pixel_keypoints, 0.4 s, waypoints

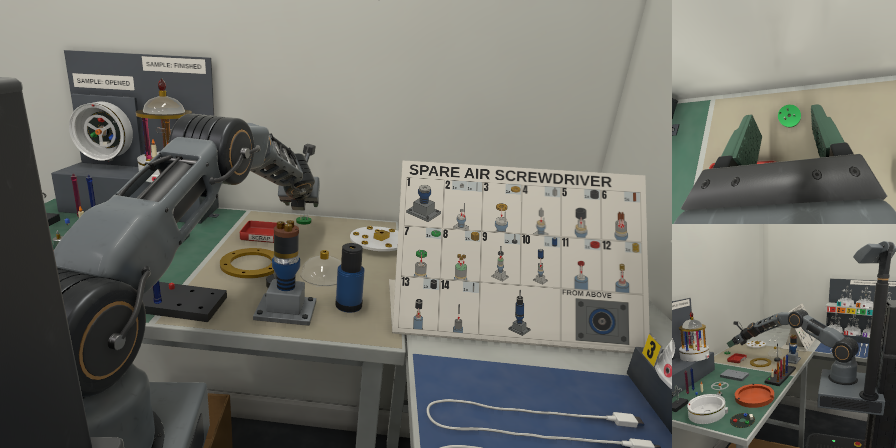R -88 -67 1180, 1 22 98, 100 5 -2, 62. Base. Camera 447, 5 -93 -36

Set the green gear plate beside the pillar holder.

R459457537452471537482474531 B500500500
